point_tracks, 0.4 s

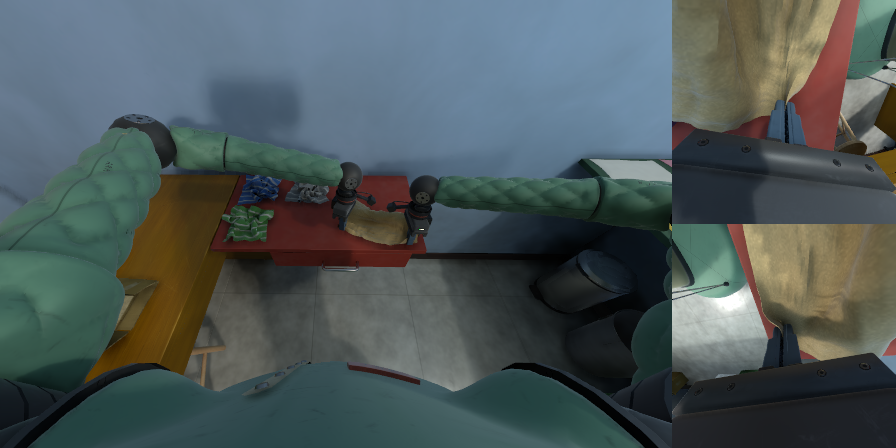R 259 58 787, 0 74 67, 1 -67 74, 2. L 25 8 827, -6 73 68, -38 61 -70, 2. Base. Head 0 52. Camera 1433, 0 -61 -79
0: (416.8, 213.1, 0.707)
1: (409.3, 241.8, 0.779)
2: (407.8, 237.3, 0.795)
10: (344.7, 198.9, 0.746)
11: (340.7, 227.0, 0.819)
12: (342.8, 223.3, 0.835)
base: (0.000, 0.000, 0.000)
head: (-0.001, 0.900)

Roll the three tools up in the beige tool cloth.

0: (419.6, 204.2, 0.684)
1: (411.6, 234.9, 0.755)
2: (409.9, 229.8, 0.773)
10: (343.3, 189.7, 0.724)
11: (341.1, 219.6, 0.797)
12: (343.0, 216.2, 0.811)
head: (0.001, 0.899)
